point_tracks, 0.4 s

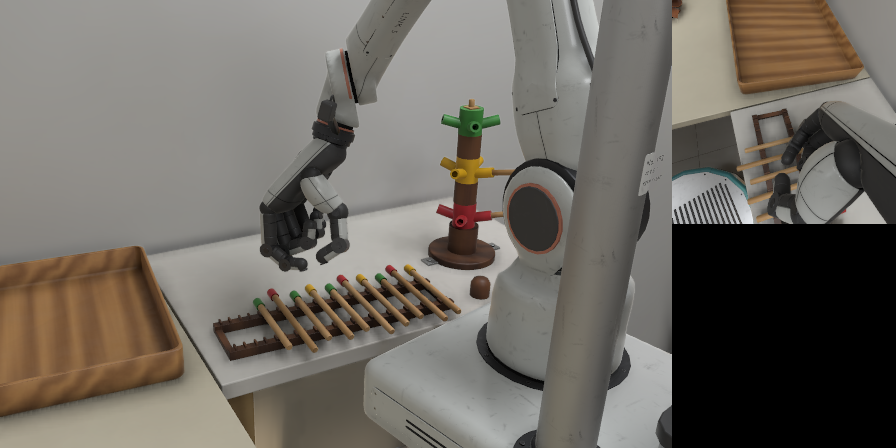R -31 67 1109, 29 96 -2, -90 27 34, 4, tips 24 48 154, 26 86 157, 8 62 105, -14 57 94, -30 56 85. Base. Camera 617, 2 -92 -40
0: (291.8, 191.2, 1.111)
1: (321.7, 265.4, 1.105)
2: (307.4, 269.5, 1.113)
3: (0.024, 0.048, 0.154)
4: (0.026, 0.086, 0.157)
5: (0.008, 0.062, 0.105)
6: (-0.014, 0.057, 0.094)
7: (-0.030, 0.056, 0.085)
base: (0.000, 0.000, 0.000)

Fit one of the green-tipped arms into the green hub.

0: (254.9, 217.1, 1.077)
1: (287.8, 289.4, 1.103)
2: (272.4, 294.7, 1.101)
3: (0.023, 0.048, 0.154)
4: (0.025, 0.086, 0.157)
6: (-0.014, 0.057, 0.093)
